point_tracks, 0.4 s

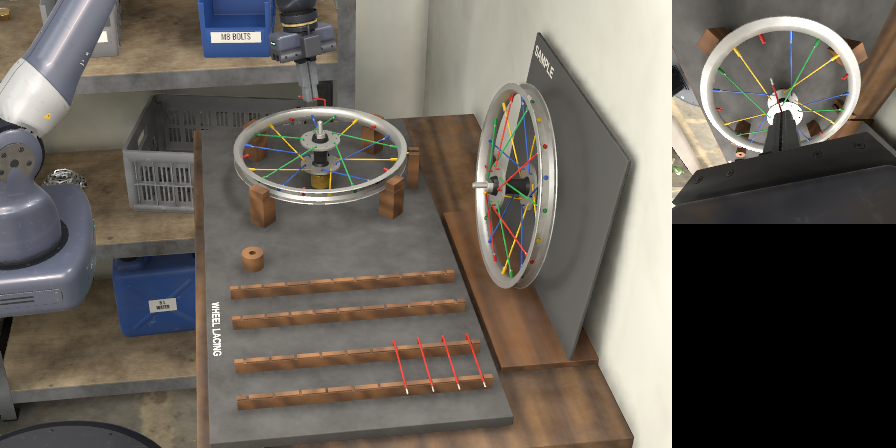R -47 -237 1875, 13 92 38, 88 -28 37, 1. Base. Camera 1036, 0 -83 -56
0: (299.7, 28.3, 1.830)
1: (304.0, 94.6, 1.871)
2: (314.4, 91.8, 1.879)
base: (0.000, 0.000, 0.000)

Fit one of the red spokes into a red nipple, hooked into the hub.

0: (298.6, 51.2, 1.879)
1: (303.6, 115.1, 1.921)
2: (312.7, 112.2, 1.930)
